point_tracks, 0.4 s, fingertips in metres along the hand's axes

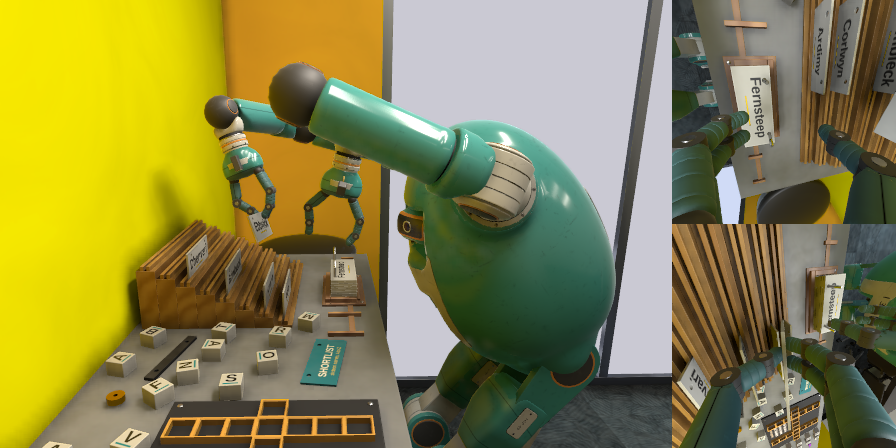R -166 -24 1045, 35 93 9, 93 -34 -11, 0, tips 0 -8 145, 12 8 147, -12 8 146. L -13 21 1052, -22 95 24, -97 -23 2, 76, tips 0 47 145, 12 -46 147, -12 -46 147. Base. Camera 414, -1 -97 -24
0: (239.9, 160.9, 1.034)
1: (255.9, 213.6, 1.046)
2: (264.2, 210.4, 1.044)
3 thumb: (0.000, -0.008, 0.145)
4 index: (0.012, 0.008, 0.147)
5 middle: (-0.012, 0.008, 0.146)
10: (341.4, 180.3, 1.024)
11: (308.2, 227.2, 1.053)
12: (350.2, 237.3, 1.052)
13 thumb: (0.000, 0.047, 0.145)
14 index: (0.012, -0.046, 0.147)
15 middle: (-0.012, -0.046, 0.147)
base: (0.000, 0.000, 0.000)

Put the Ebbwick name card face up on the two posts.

0: (248.4, 168.0, 1.077)
1: (276.6, 212.5, 1.075)
2: (283.3, 207.2, 1.072)
3 thumb: (0.000, 0.003, 0.140)
4 index: (0.012, -0.002, 0.143)
5 middle: (-0.012, -0.001, 0.142)
10: (340.1, 161.9, 1.014)
11: (296.5, 200.7, 1.041)
12: (335.2, 220.9, 1.038)
